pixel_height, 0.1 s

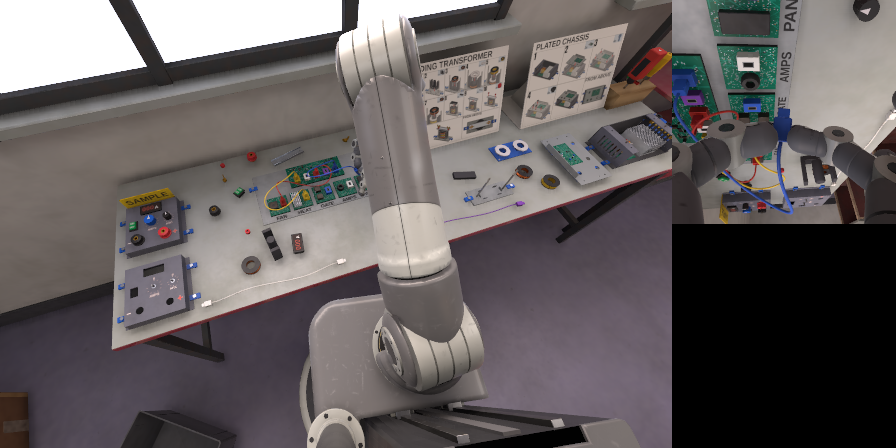R 73 724 612, -36 90 -23, 35 -10 -93, 6, tips 0 -17 160, 30 94 177, 0 13 161, -30 94 176. Base. Camera 853, 0 87 50, 100 0 0

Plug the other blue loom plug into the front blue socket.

R366169128503498481494t500520486i500500501m500470479r500500500 B500500500
